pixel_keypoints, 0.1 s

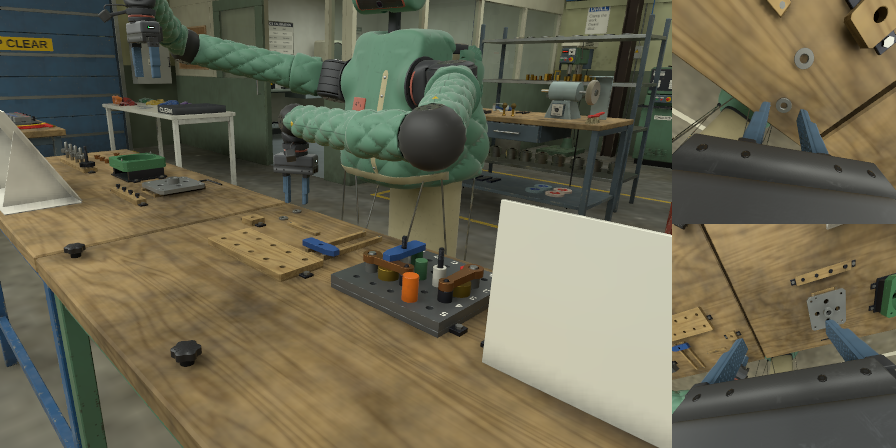R -489 -392 1262, -1 95 31, -64 -24 73, 110. L -107 -69 1324, -1 95 30, -96 -10 28, 39. Base. Camera 382, 1 -95 -31

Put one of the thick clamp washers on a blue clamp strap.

R307199500 L459407505450471505470473505 B500500500
